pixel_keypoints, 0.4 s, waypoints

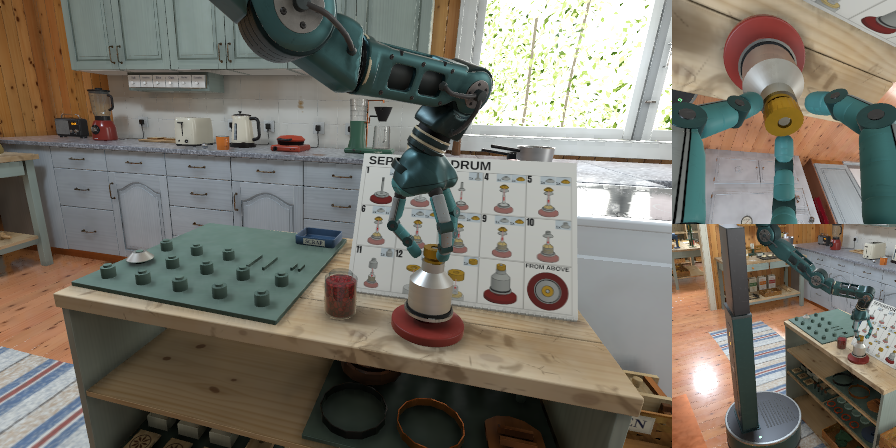R 157 38 590, 19 96 18, 90 -10 -42, 42, tips 0 -29 152, 25 15 152, -26 15 153. Base. Camera 340, 3 -96 -28

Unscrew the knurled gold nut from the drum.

R595422528588532525606537473t500501500i500500499m500500500
